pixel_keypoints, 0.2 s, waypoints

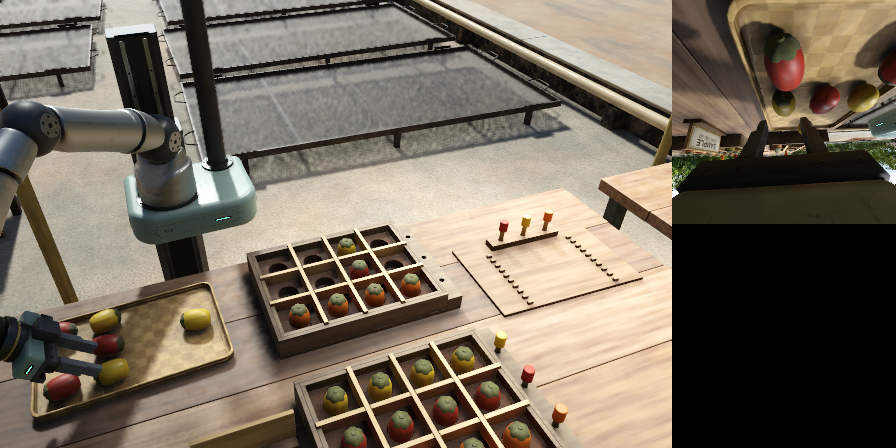R -422 231 924, 63 37 68, -46 -52 72, 46. Base. Camera 802, -1 -81 -59

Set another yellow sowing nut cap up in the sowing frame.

R175679495249723496245683496 B500500500
